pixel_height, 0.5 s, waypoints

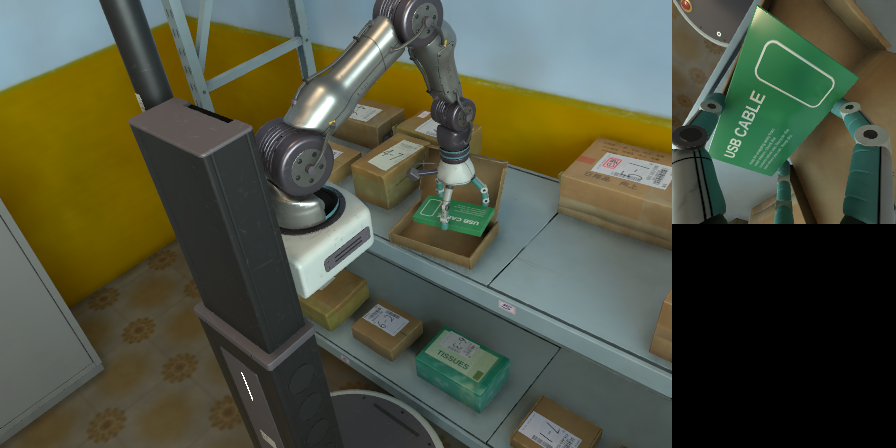R 145 759 1002, 1 100 0, 53 -1 85, 105, tips 0 -65 123, 48 28 124, -49 28 124. Camera 845, -9 60 79, 99 15 0

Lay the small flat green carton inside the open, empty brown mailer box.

R444207067500508500485t500514503i496491501m504490501
